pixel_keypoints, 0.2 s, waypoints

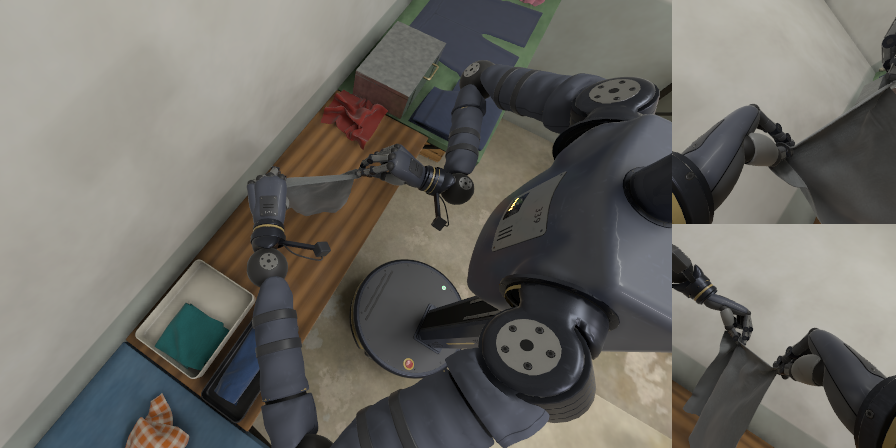R 63 -122 702, -87 -4 48, -42 -45 -79, 0, tips 14 48 124, 24 52 126, 4 44 124, -10 43 56, -22 42 51. L -127 -97 678, -9 -42 90, 0 91 42, 0, tips 14 -39 125, 22 -48 125, 8 -51 127, -11 -43 56, -22 -42 51. Base. Camera 876, 7 -38 -92

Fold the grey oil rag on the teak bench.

R583440486532441485529434484t503521491i496485494m501493496r500500500l500500500 L438461499448441501448428501t504474490i497512495m496513493r500500500l500500500 B500500500
